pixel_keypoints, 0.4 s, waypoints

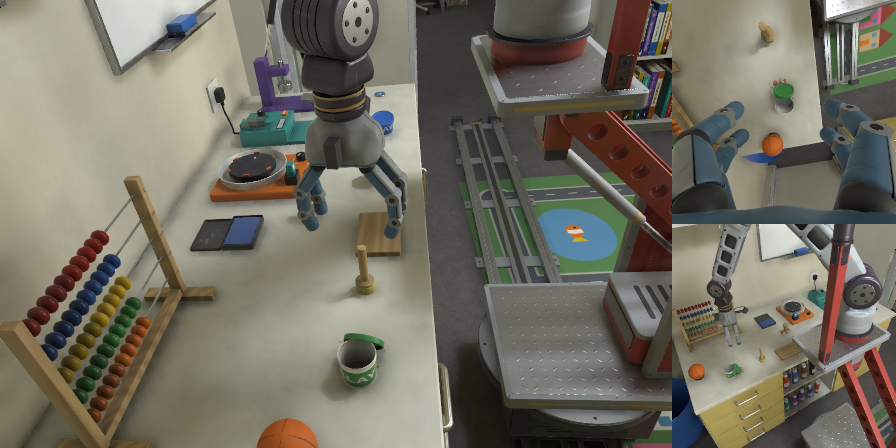R 24 -10 649, 12 80 59, 95 8 -31, 88, tips 18 -52 147, 18 52 146, -18 52 146, -18 -52 146. Base. Camera 633, -12 -80 -58

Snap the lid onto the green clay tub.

R513472599486567587558579591t500500500i500500500m500500500r500500500 B500500500
